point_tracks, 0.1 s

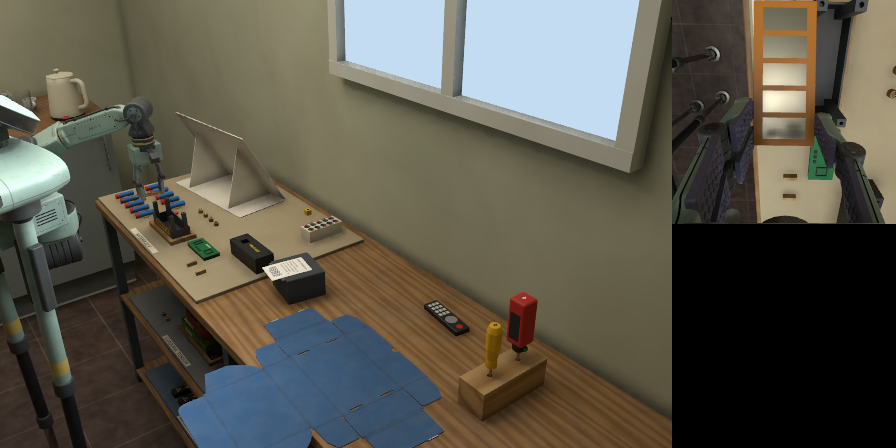R -555 -102 1994, 2 89 46, 81 -28 51, 51. Base. Camera 980, -3 -89 -45
0: (144.1, 151.6, 1.940)
1: (138.9, 192.2, 1.976)
2: (161.5, 186.1, 2.012)
base: (0.000, 0.000, 0.000)

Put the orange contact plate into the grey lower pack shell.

0: (143.3, 151.3, 1.938)
1: (139.5, 191.6, 1.976)
2: (159.6, 186.0, 2.009)
base: (0.035, -0.015, 0.001)
